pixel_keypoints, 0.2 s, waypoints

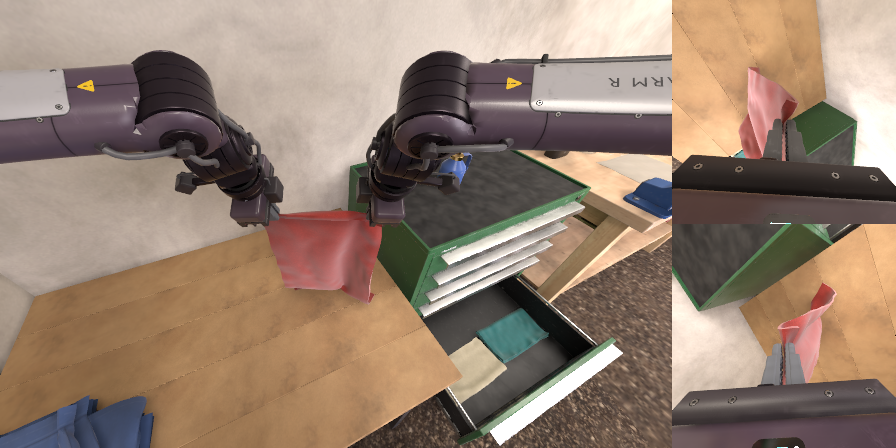R 72 -23 518, -8 33 94, 0 94 -33, 4. L -126 -22 518, 10 34 94, 0 -94 34, 4. Base. Head 0 43. Camera 1477, 0 -73 -69

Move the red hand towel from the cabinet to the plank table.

R552466490536500489536512492 L409465489436499488435512492 B500500500
